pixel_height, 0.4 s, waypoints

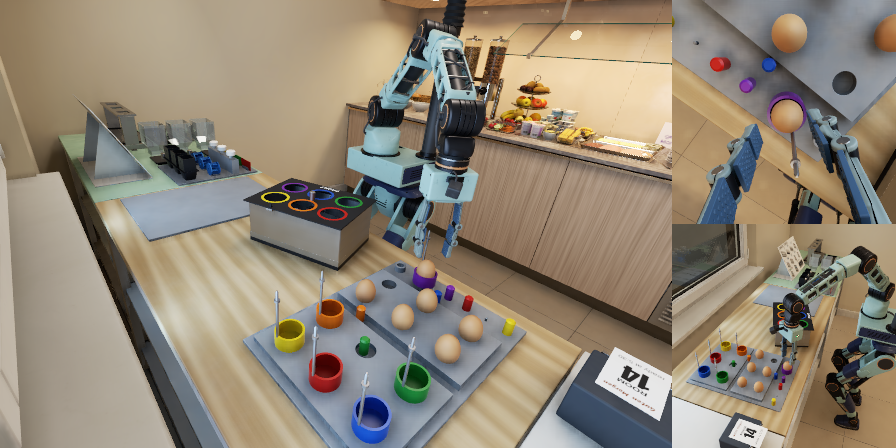R 243 376 663, 0 100 -1, -100 0 -9, 53. Base. Camera 491, 3 45 89, 100 -7 0

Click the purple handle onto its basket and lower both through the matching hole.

R441249117500550500480 B500500500
